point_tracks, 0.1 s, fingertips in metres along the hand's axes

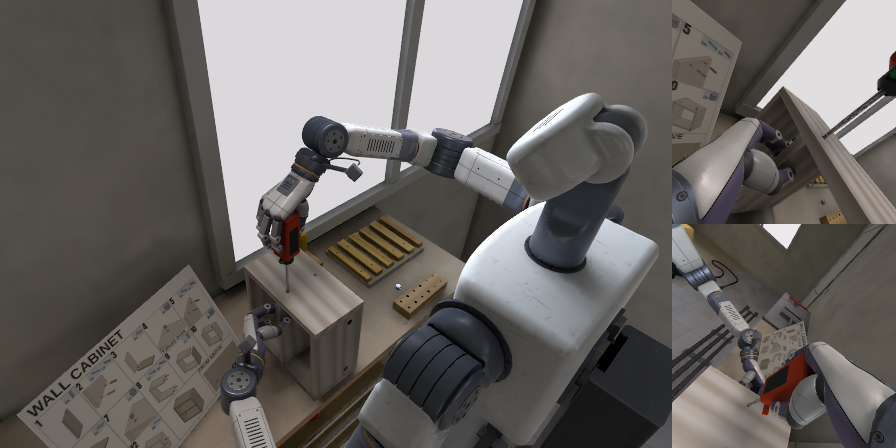R -100 36 922, -7 81 58, -72 36 -60, 36, tips 11 19 124, 21 69 126, 4 71 126, -13 62 122, -28 63 109. L -119 207 1061, 71 -28 64, 68 49 -54, 10, tips 15 -32 124, 24 -57 125, 6 -58 125, -10 -43 56, -22 -42 51. Base. Camera 1031, 4 -77 -64
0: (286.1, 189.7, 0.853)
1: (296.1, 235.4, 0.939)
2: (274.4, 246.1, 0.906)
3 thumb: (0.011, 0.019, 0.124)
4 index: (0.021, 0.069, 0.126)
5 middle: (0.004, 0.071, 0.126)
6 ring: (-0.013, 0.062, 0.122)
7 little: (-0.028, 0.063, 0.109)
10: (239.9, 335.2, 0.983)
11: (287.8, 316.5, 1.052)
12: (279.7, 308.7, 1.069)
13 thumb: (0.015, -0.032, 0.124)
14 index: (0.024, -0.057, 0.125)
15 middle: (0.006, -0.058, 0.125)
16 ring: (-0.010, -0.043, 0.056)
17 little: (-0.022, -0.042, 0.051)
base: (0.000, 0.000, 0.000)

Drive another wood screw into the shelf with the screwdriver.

0: (285.0, 193.7, 0.862)
1: (292.8, 239.9, 0.944)
2: (276.9, 247.7, 0.920)
3 thumb: (0.018, 0.053, 0.113)
4 index: (0.020, 0.046, 0.119)
5 middle: (0.004, 0.057, 0.121)
10: (239.6, 336.6, 0.987)
11: (286.1, 316.7, 1.059)
12: (280.8, 311.6, 1.070)
13 thumb: (0.013, -0.056, 0.115)
14 index: (0.021, -0.043, 0.119)
15 middle: (0.006, -0.047, 0.119)
17 little: (-0.021, -0.041, 0.052)
